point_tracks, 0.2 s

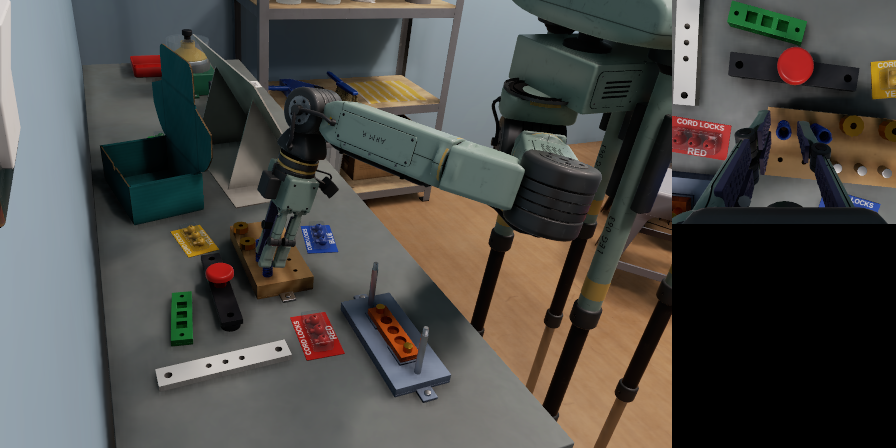R -112 44 949, -32 87 37, -46 -48 74, 30. Base. Camera 611, 7 -86 -51
0: (289.1, 184.8, 0.905)
1: (273.8, 257.4, 0.930)
2: (262.5, 241.8, 0.967)
base: (0.000, 0.000, 0.000)

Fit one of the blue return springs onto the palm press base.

0: (289.6, 188.6, 0.909)
1: (274.3, 260.8, 0.934)
2: (263.0, 245.1, 0.971)
